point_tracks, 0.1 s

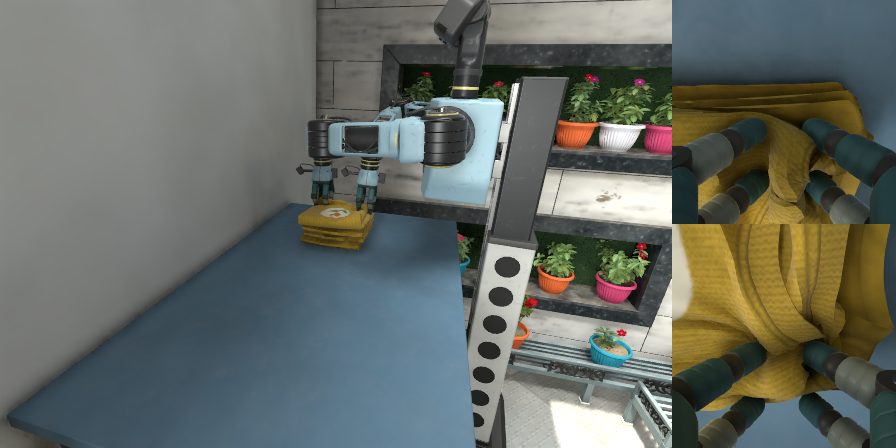R 98 -52 1188, -7 94 34, 23 -32 92, 21, tips 19 -18 131, 19 19 131, -19 17 131, -19 -21 131. L -43 -69 1222, 1 94 33, 23 -32 92, 20, tips 18 18 131, 19 -18 130, -19 -17 130, -19 20 131. Base. Camera 459, 2 -93 -36
0: (368.1, 171.7, 1.147)
1: (363.4, 209.0, 1.170)
2: (365.3, 205.6, 1.207)
3: (0.019, -0.018, 0.131)
4: (0.019, 0.019, 0.131)
5: (-0.019, 0.017, 0.131)
6: (-0.019, -0.021, 0.131)
10: (321.8, 167.8, 1.182)
11: (324.0, 201.2, 1.240)
12: (320.9, 204.4, 1.203)
13: (0.018, 0.018, 0.131)
14: (0.019, -0.018, 0.130)
15: (-0.019, -0.017, 0.130)
16: (-0.019, 0.020, 0.131)
base: (0.000, 0.000, 0.000)

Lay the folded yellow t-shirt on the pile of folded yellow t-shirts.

0: (368.4, 172.4, 1.153)
1: (363.4, 210.1, 1.168)
2: (365.9, 205.9, 1.217)
3: (0.019, -0.024, 0.132)
4: (0.019, 0.025, 0.131)
5: (-0.019, 0.020, 0.131)
6: (-0.019, -0.026, 0.132)
10: (322.2, 168.6, 1.188)
11: (324.5, 201.6, 1.249)
12: (320.6, 205.5, 1.203)
13: (0.018, 0.020, 0.131)
14: (0.019, -0.026, 0.132)
15: (-0.019, -0.025, 0.132)
16: (-0.019, 0.021, 0.131)
